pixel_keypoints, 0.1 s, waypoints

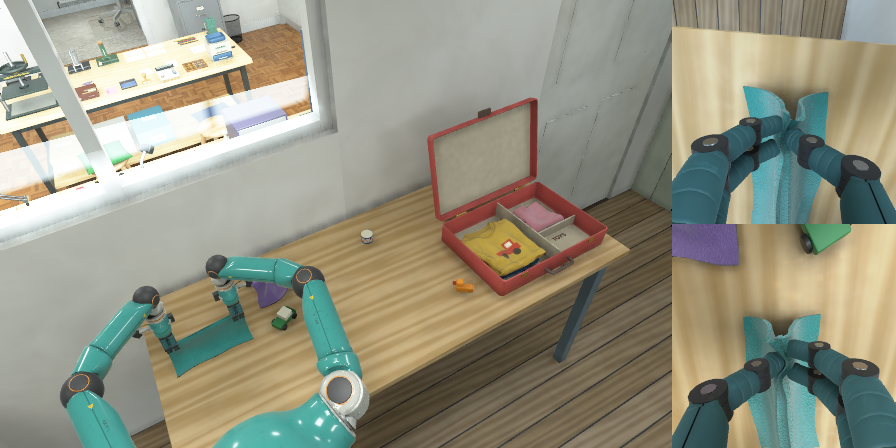R -334 298 1552, 9 73 68, 48 57 -67, 1, tips 0 -9 145, 12 9 146, -12 9 146. L -527 387 1488, 8 74 67, -48 -56 67, 0, tips 0 9 145, 12 -8 146, -12 -10 146. Base. Camera 1334, -9 -74 -67

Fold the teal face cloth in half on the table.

R392600472401632472402635476t500529482i500478489m500476488 L323648472335680471336684475t500472482i500522487m500522489 B500500500
